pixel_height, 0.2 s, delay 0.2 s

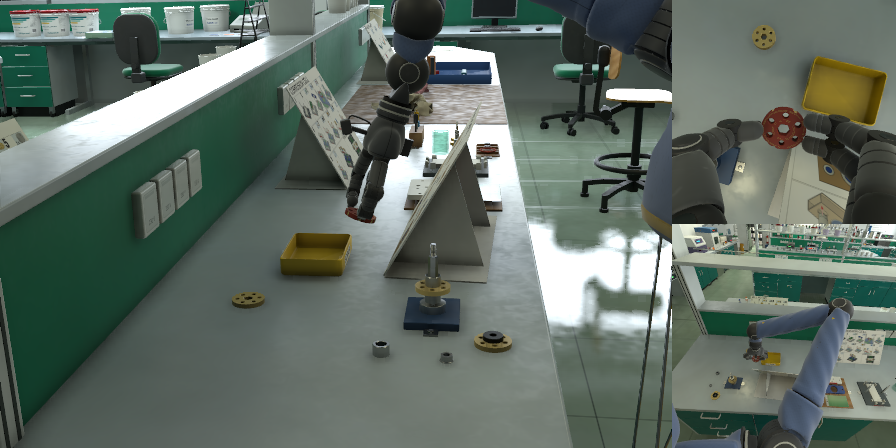R 32 452 1498, -33 94 -7, -6 5 100, 47, tips 0 -36 161, 15 32 160, -15 33 160. Camera 590, -1 30 95, 100 3 0

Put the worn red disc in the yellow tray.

R331214108501522478485t500504499i500496499m500498500
